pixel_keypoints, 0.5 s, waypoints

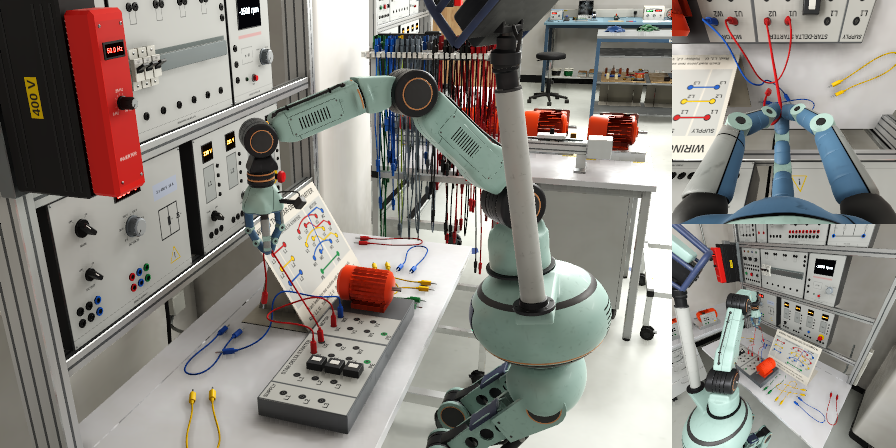R -156 52 1522, 3 93 36, -78 25 -58, 0, tips 0 -11 149, 5 0 147, -6 0 146. Base. Camera 881, -3 -93 -36

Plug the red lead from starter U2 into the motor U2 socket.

R422473494429547494423550493t500513493i486495492m511496494 B500500500
